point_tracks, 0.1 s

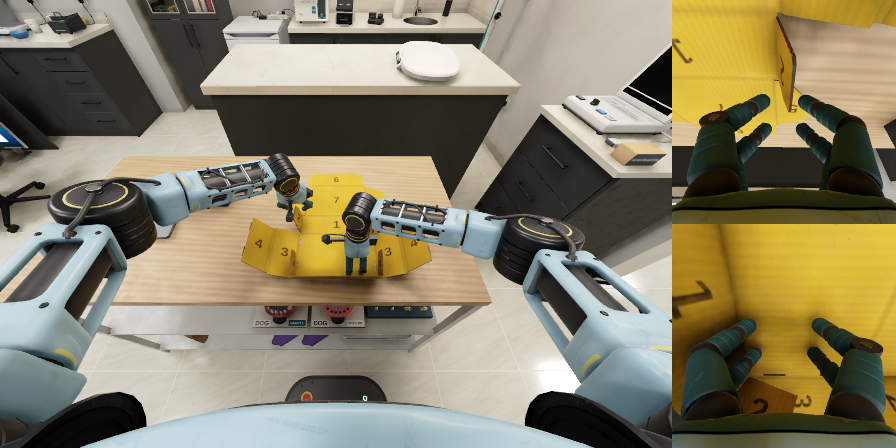R 54 109 685, 0 61 79, -2 -79 61, 57, tips 19 -37 131, 19 37 131, -19 36 131, -19 -35 131. L -126 -69 746, 0 22 97, -100 1 0, 28, tips 18 22 131, 19 -22 131, -19 -22 131, -19 22 131. Base. Head 0 52. Camera 624, 0 -62 -79
0: (355.9, 236.6, 0.590)
1: (353.8, 271.1, 0.662)
2: (352.0, 248.2, 0.709)
3: (0.019, -0.037, 0.131)
4: (0.019, 0.037, 0.131)
5: (-0.019, 0.036, 0.131)
6: (-0.019, -0.035, 0.131)
10: (289.0, 188.2, 0.629)
11: (288.9, 201.9, 0.746)
12: (303.6, 201.8, 0.746)
13: (0.018, 0.022, 0.131)
14: (0.019, -0.022, 0.131)
15: (-0.019, -0.022, 0.131)
16: (-0.019, 0.022, 0.131)
base: (0.000, 0.000, 0.000)
head: (-0.002, 0.909)

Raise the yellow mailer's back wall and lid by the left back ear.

0: (356.1, 239.6, 0.603)
1: (354.1, 274.0, 0.672)
2: (352.2, 250.2, 0.722)
3: (0.019, -0.041, 0.131)
4: (0.019, 0.037, 0.132)
5: (-0.019, 0.040, 0.131)
6: (-0.019, -0.028, 0.131)
10: (289.5, 188.7, 0.634)
11: (290.8, 202.3, 0.751)
12: (302.4, 202.3, 0.751)
13: (0.018, 0.017, 0.131)
14: (0.019, -0.017, 0.131)
15: (-0.019, -0.017, 0.131)
16: (-0.019, 0.016, 0.131)
